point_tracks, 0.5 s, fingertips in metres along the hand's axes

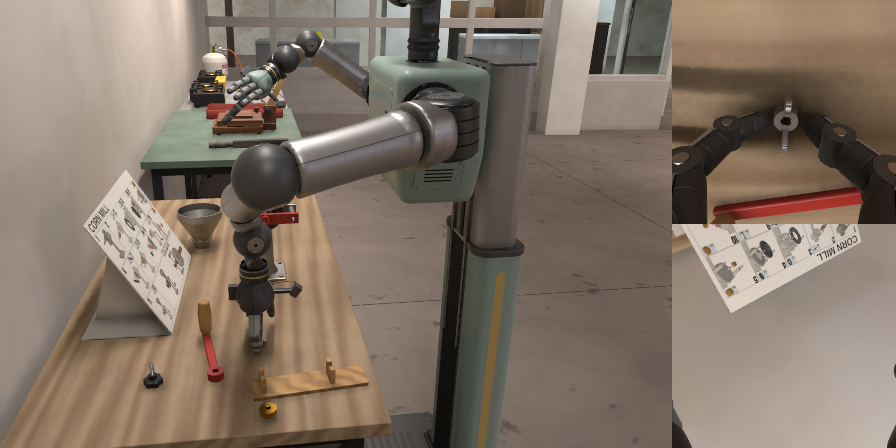R -284 -308 1585, -61 69 -39, 36 -21 -91, 126, tips 0 -86 138, 23 83 141, 0 84 141, -23 84 141. L -166 247 1242, -1 93 36, 4 36 -93, 21, tips 0 22 144, 23 -100 131, 0 -17 145, -23 -98 133. Base. Camera 696, 1 -93 -36
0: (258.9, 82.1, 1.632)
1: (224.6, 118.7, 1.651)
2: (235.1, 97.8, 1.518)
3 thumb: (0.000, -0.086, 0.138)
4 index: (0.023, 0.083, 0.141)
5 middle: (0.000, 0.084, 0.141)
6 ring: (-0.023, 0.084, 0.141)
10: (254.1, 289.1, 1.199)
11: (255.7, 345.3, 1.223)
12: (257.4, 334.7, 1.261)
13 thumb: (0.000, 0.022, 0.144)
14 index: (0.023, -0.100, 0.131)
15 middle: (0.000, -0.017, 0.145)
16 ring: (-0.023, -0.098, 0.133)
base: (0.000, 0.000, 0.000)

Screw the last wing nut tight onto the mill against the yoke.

0: (258.9, 82.1, 1.632)
1: (224.7, 118.7, 1.651)
2: (235.1, 97.8, 1.518)
3 thumb: (0.000, -0.086, 0.139)
4 index: (0.023, 0.084, 0.141)
6 ring: (-0.023, 0.084, 0.140)
10: (254.4, 291.0, 1.200)
11: (255.6, 348.2, 1.220)
12: (257.8, 335.4, 1.267)
13 thumb: (0.000, 0.024, 0.145)
14 index: (0.023, -0.101, 0.130)
15 middle: (0.000, -0.023, 0.146)
16 ring: (-0.023, -0.101, 0.130)
